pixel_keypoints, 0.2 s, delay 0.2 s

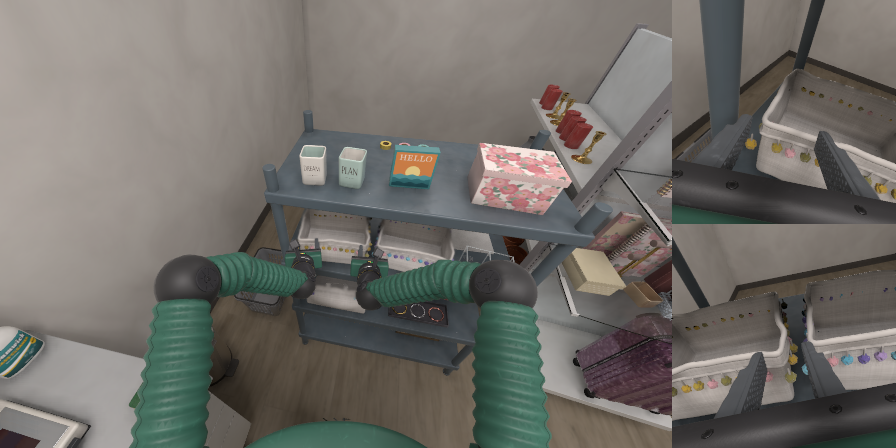R 113 91 910, 10 -35 93, 99 7 -8, 41. L -110 69 932, -8 -35 93, 100 -6 6, 72. Base. Head 0 45. Camera 932, 0 -71 -71

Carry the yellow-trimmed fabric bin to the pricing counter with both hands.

R530561514522533512538536511 L469549515482523513457526512 B500500500 E501500
